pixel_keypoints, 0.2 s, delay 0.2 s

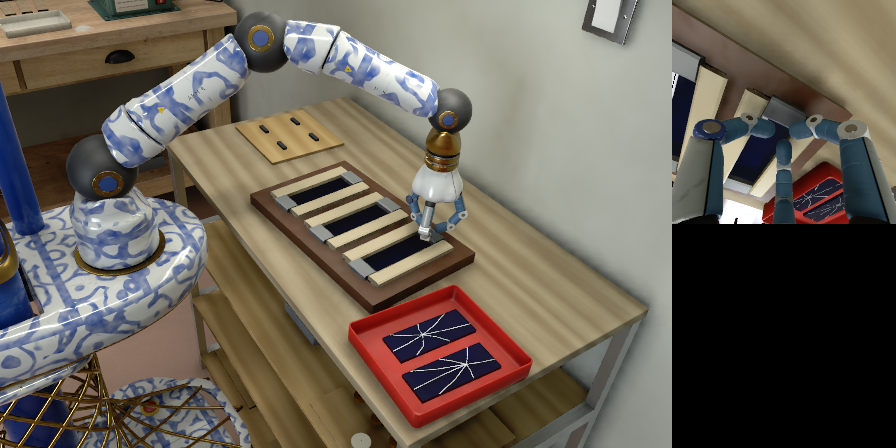R 179 14 1169, -4 80 59, 60 49 -63, 17, tips 0 -20 133, 13 7 133, -13 7 133. Base. Camera 1592, 3 -80 -59

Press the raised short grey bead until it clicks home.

R602431512589505509598515515t500508499i495498500m504498500
